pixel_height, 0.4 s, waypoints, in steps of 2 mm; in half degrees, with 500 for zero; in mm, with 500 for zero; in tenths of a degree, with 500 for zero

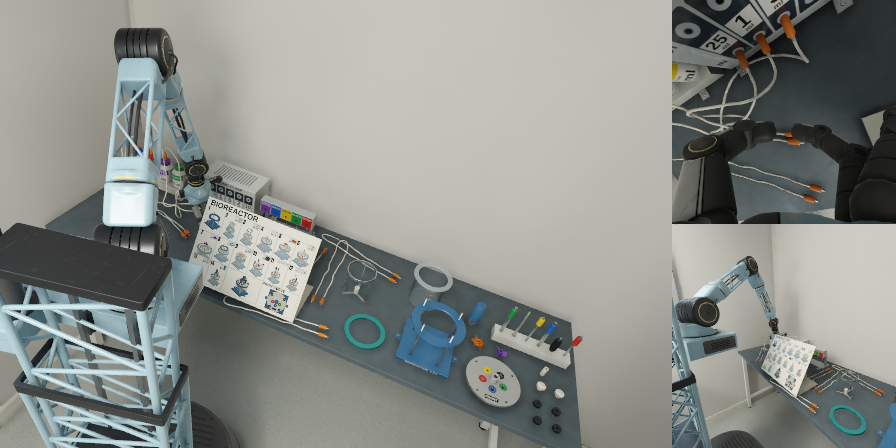R -345 1120 1362, -2 97 25, 61 21 -76, 17, tips 0 -22 158, 30 125 157, 0 19 160, -30 124 157. Base. Camera 2015, 11 62 78, 98 -17 0

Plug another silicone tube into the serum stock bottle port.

R192212444489438483499t500500500i500500500m500500500r500500500 B500500500
